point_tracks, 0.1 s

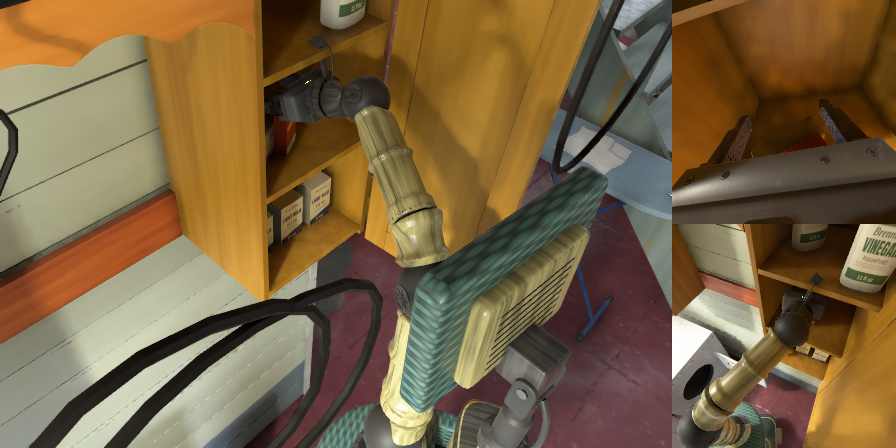R -125 -239 1057, -77 -20 60, 60 -54 59, 88. Camera 2366, 6 -70 -71
0: (316.2, 95.1, 0.984)
1: (245.7, 103.4, 1.025)
2: (285.3, 78.9, 1.088)

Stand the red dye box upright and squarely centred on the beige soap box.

0: (333.7, 100.9, 1.002)
1: (261.0, 111.7, 1.029)
2: (293.5, 84.3, 1.097)
